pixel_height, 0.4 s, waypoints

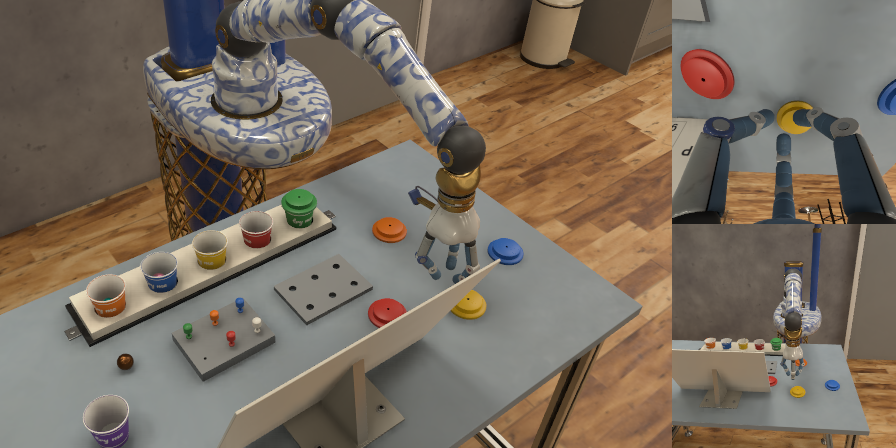R 230 875 874, 6 100 -6, 98 -4 19, 26, tips 0 -21 146, 18 10 146, -18 10 146. Base. Camera 949, 2 66 75, 100 -4 0

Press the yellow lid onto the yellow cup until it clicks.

R472280065498499498501t500500500i500500500m500500500 B500500500
